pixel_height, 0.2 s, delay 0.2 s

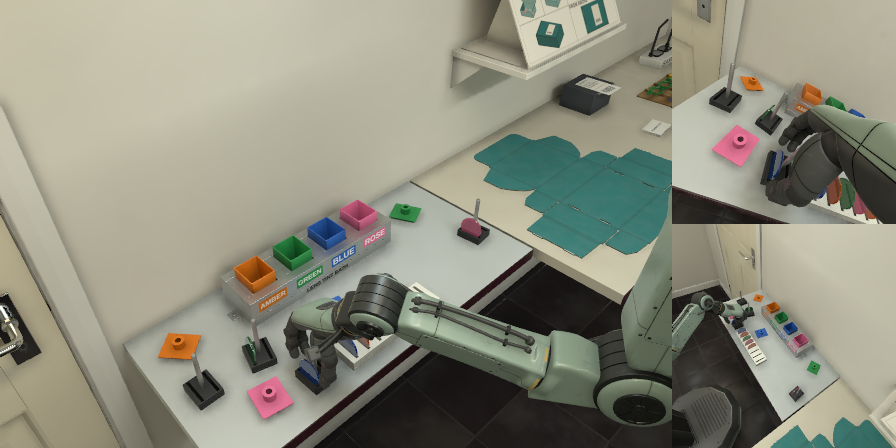R -71 791 612, -11 99 -7, -55 -1 83, 62, tips 19 15 148, 31 97 150, 8 96 150, -13 50 76. Base. Camera 843, -2 62 79, 100 4 0

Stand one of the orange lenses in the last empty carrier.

R323326122502501496501t500500500i500500499m500500500r500499503 B500500500
